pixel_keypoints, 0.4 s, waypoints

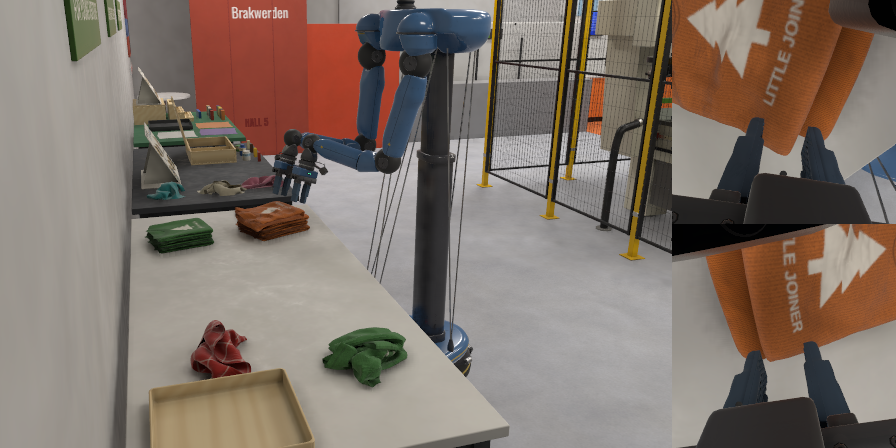R -227 -130 2558, -24 97 9, -71 -11 -70, 34. L -146 -96 2459, -24 97 9, 71 11 70, 34. Base. Camera 800, 0 -95 -31

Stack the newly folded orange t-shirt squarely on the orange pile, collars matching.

R449421502449464504439464504 L466430501466476503456475503 B500500500
